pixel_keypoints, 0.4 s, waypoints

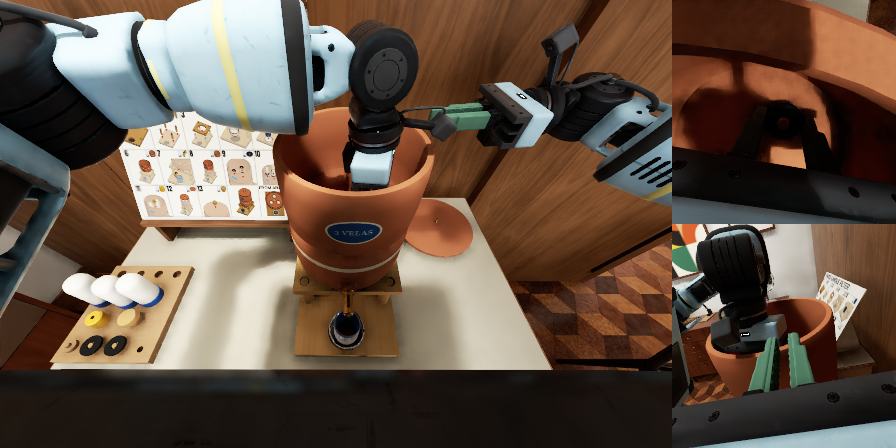R 157 -159 339, -100 6 3, -2 -77 63, 11. L 70 -33 393, 14 65 75, -26 75 -60, 39. Base. Head 0 51. Camera 556, 0 -63 -78

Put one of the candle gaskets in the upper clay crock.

R683333499 L538380508535496494541452517
